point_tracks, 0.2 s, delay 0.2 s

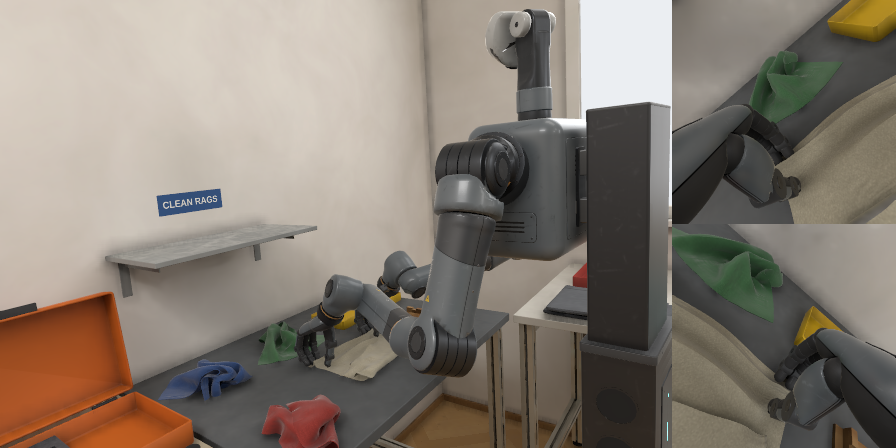R 99 308 1322, 8 99 13, -77 -2 63, 20, tips 17 27 124, 25 64 125, 6 63 124, -14 64 121. L -39 341 1157, 8 99 14, 77 3 -63, 23, tips 16 -24 124, 25 -64 125, 6 -63 124, -14 -66 121. Base. Camera 502, -8 -99 -13
0: (366.4, 289.3, 1.306)
1: (375.0, 330.7, 1.309)
2: (363.5, 328.3, 1.335)
3: (0.017, 0.027, 0.124)
4: (0.025, 0.064, 0.125)
5: (0.006, 0.063, 0.124)
6: (-0.014, 0.064, 0.121)
10: (315.4, 312.3, 1.140)
11: (326.0, 359.6, 1.143)
12: (313.3, 356.0, 1.171)
13: (0.016, -0.024, 0.124)
14: (0.025, -0.064, 0.125)
15: (0.006, -0.063, 0.124)
16: (-0.014, -0.066, 0.121)
base: (0.000, 0.000, 0.000)

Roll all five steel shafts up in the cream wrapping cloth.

0: (367.0, 291.4, 1.306)
1: (373.8, 332.4, 1.313)
2: (366.3, 330.8, 1.330)
3: (0.017, 0.032, 0.124)
4: (0.025, 0.056, 0.125)
5: (0.006, 0.055, 0.124)
6: (-0.014, 0.056, 0.121)
10: (316.0, 314.9, 1.139)
11: (324.3, 361.6, 1.147)
12: (316.1, 359.2, 1.164)
13: (0.017, -0.032, 0.124)
14: (0.024, -0.054, 0.125)
15: (0.006, -0.055, 0.125)
16: (-0.014, -0.059, 0.121)
